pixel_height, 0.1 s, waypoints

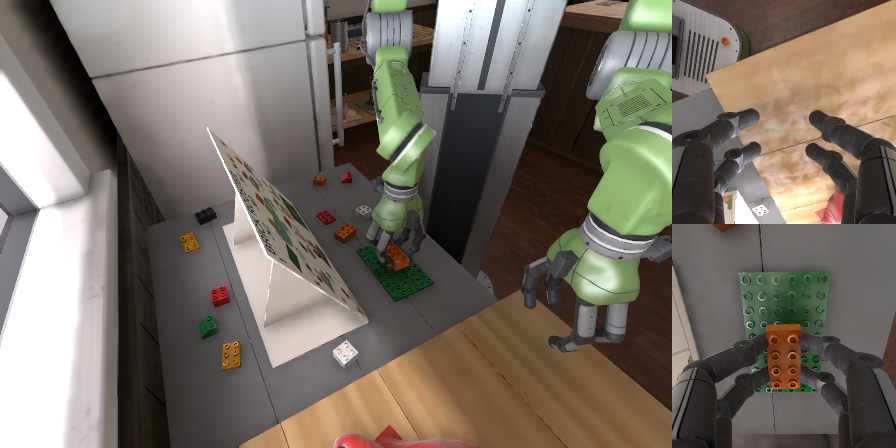R 96 509 480, -1 100 -1, 89 1 45, 25, tips 18 -20 145, 18 21 145, -18 21 145, -18 -20 145. L 286 419 258, 0 100 0, 11 0 -99, 46, tips 18 31 146, 18 -31 147, -18 -31 147, -18 30 147. Base. Camera 559, -3 66 75, 100 5 0

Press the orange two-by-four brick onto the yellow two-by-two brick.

R393252046500500500485t500528486i500460478m500460478r500539477 L555316141500500500500t500500500i500499500m500500500r500499500 B500500500
